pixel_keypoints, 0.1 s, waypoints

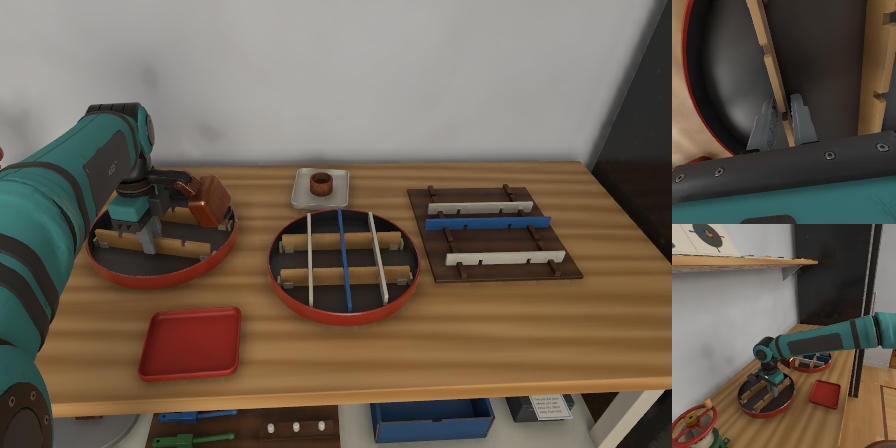R -333 33 840, -3 77 64, 16 -62 76, 17. Camera 1475, 2 -77 -63

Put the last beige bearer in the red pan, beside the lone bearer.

R302445500312540494324513506
